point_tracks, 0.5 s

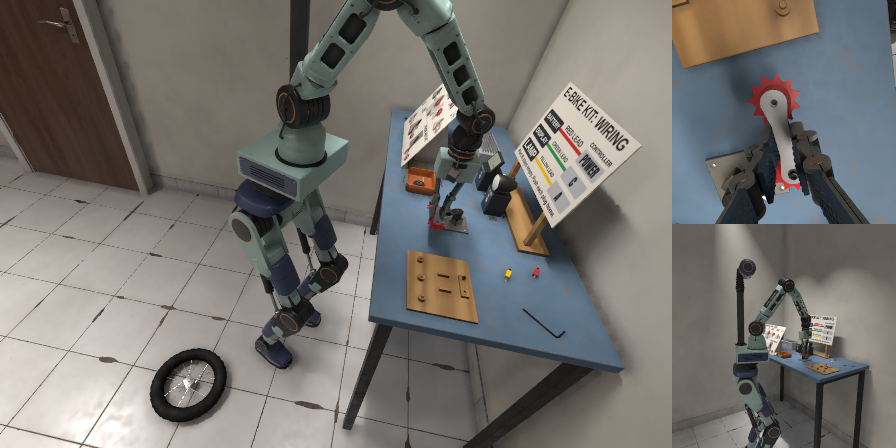R 290 -37 948, -10 74 66, -98 -18 5, 15. Base. Camera 662, 11 -74 -66
0: (451.0, 174.7, 0.868)
1: (443.0, 211.1, 0.947)
2: (430.8, 208.9, 0.949)
base: (0.000, 0.000, 0.000)

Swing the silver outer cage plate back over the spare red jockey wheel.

0: (450.8, 175.1, 0.869)
1: (445.6, 211.9, 0.947)
2: (428.1, 208.8, 0.950)
